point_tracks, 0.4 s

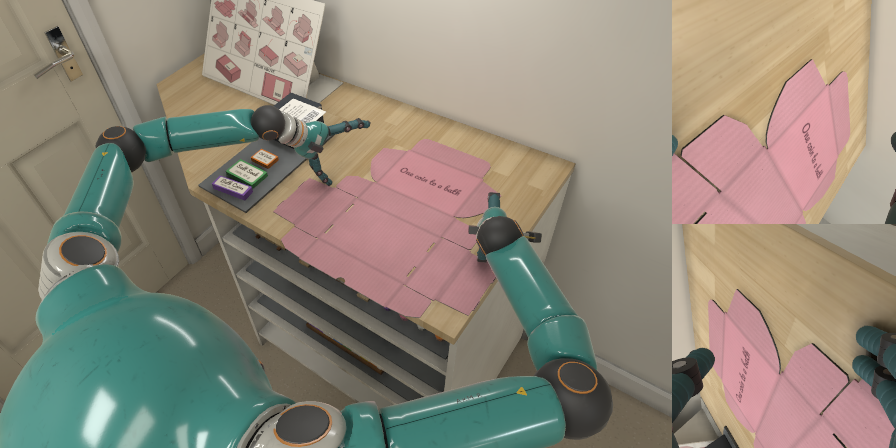R 317 6 1117, 21 -7 98, -7 99 9, 100, tips 0 -59 146, 12 58 147, -12 58 147. L 23 -171 1295, 71 18 68, 56 -74 -38, 126, tips 0 84 140, 12 -84 141, -12 -83 141. Base. Camera 913, -10 -67 -74
0: (493.1, 230.8, 1.000)
1: (491.2, 196.8, 1.112)
2: (485.7, 254.4, 1.122)
3: (0.000, -0.059, 0.146)
4: (0.012, 0.058, 0.147)
5: (-0.012, 0.058, 0.147)
10: (307.5, 137.4, 1.213)
11: (362.3, 127.2, 1.267)
12: (327.9, 175.3, 1.323)
13: (0.000, 0.084, 0.140)
14: (0.012, -0.084, 0.141)
15: (-0.012, -0.083, 0.141)
base: (0.000, 0.000, 0.000)

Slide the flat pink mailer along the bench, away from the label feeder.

0: (486.8, 263.1, 0.957)
1: (484.9, 222.7, 1.069)
2: (479.4, 285.7, 1.080)
4: (0.012, 0.065, 0.145)
5: (-0.012, 0.065, 0.145)
10: (294.1, 160.8, 1.168)
11: (351.2, 149.2, 1.222)
12: (316.4, 198.4, 1.277)
14: (0.012, -0.087, 0.139)
15: (-0.012, -0.087, 0.139)
